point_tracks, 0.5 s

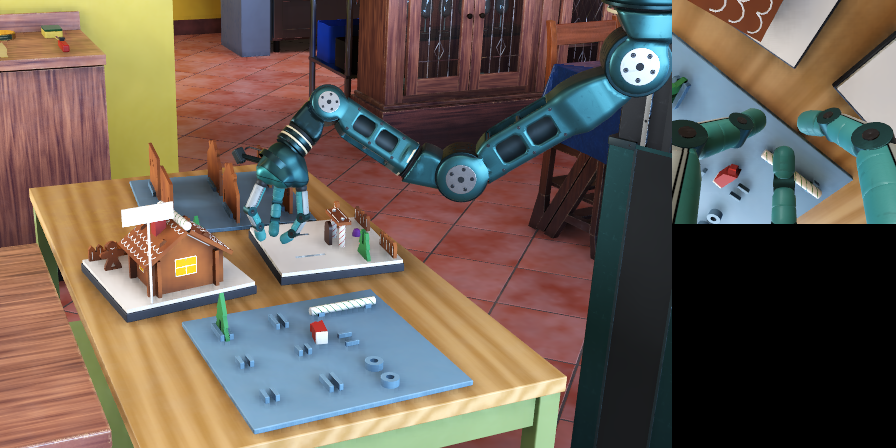R -110 14 1764, -15 94 29, 82 -4 57, 29, tips 0 -25 153, 18 11 153, -18 11 153. Base. Camera 783, 2 -93 -36
0: (282.6, 166.1, 1.729)
1: (261.6, 231.7, 1.750)
2: (284.9, 230.4, 1.778)
3: (0.000, -0.025, 0.153)
4: (0.018, 0.011, 0.153)
5: (-0.018, 0.011, 0.153)
base: (0.000, 0.000, 0.000)

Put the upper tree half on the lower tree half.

0: (269.5, 175.5, 1.682)
1: (248.5, 242.1, 1.705)
2: (268.1, 242.0, 1.725)
3: (0.000, -0.023, 0.153)
4: (0.018, 0.011, 0.152)
5: (-0.018, 0.011, 0.152)
